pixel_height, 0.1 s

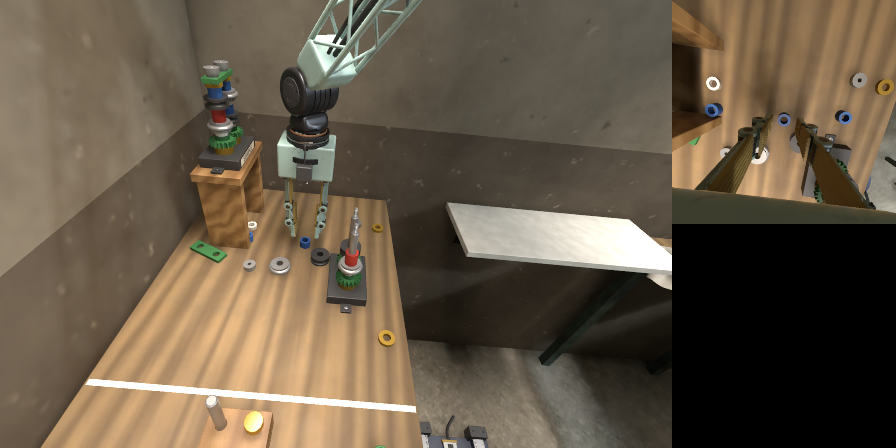R -39 500 614, 0 100 0, 100 0 -5, 46. Base. Camera 566, 5 62 78, 100 -8 0

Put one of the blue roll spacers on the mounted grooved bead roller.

R304234039500500500500 B500500500
